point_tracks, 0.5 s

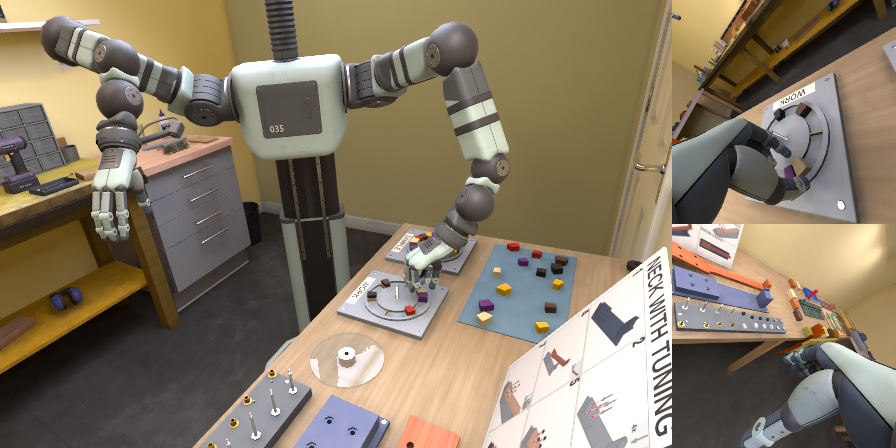R -330 -5 666, 9 90 43, 1 43 -90, 81, tips 13 -10 103, 18 89 104, 3 90 105, -11 90 102. L 177 127 833, 10 89 45, 99 -14 7, 17, tips 13 -19 105, 13 -60 105, 5 -37 62, -8 -34 55. Base. Camera 526, -9 -90 -43
0: (109.3, 148.3, 0.614)
1: (146.1, 207.6, 0.711)
2: (119.1, 233.8, 0.621)
3: (0.013, -0.010, 0.103)
4: (0.018, 0.089, 0.104)
5: (0.003, 0.090, 0.105)
6: (-0.011, 0.090, 0.102)
10: (420.9, 233.6, 0.779)
11: (429.8, 283.7, 0.834)
12: (412.4, 286.4, 0.832)
13: (0.013, -0.019, 0.105)
14: (0.013, -0.060, 0.105)
15: (0.005, -0.037, 0.062)
16: (-0.008, -0.034, 0.055)
base: (0.000, 0.000, 0.000)

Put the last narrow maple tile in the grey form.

0: (109.7, 147.8, 0.615)
1: (146.6, 207.1, 0.712)
2: (119.6, 233.2, 0.621)
10: (466.3, 213.3, 0.802)
11: (468.1, 261.7, 0.864)
12: (458.2, 268.7, 0.843)
14: (0.013, -0.059, 0.105)
15: (0.005, -0.037, 0.063)
